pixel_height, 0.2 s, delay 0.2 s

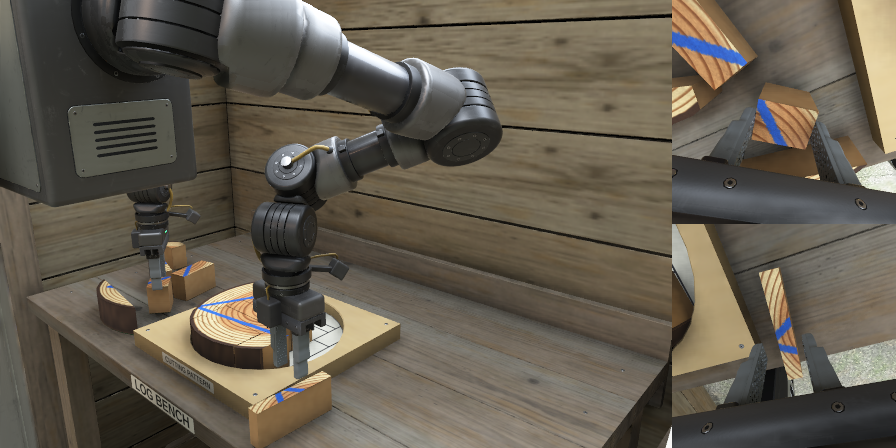R -74 446 770, 0 100 0, 69 0 -73, 37. L -393 478 1188, 0 100 0, 16 0 -99, 56. Base. Camera 556, 0 29 96, 100 1 0

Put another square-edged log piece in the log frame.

R290362110 L188252147501483500492 B500500500
